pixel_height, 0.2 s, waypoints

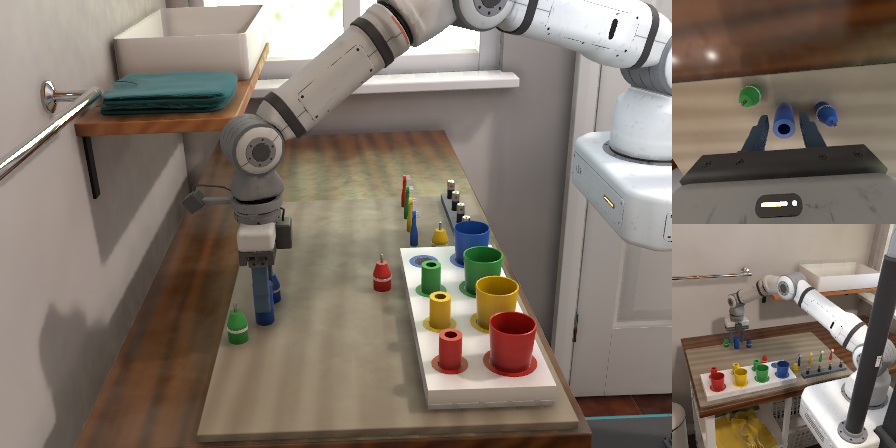R -123 513 944, 0 100 0, -1 0 100, 44. Base. Camera 570, -2 40 92, 100 4 0

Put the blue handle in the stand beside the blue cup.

R264293057500500500462 B500500500
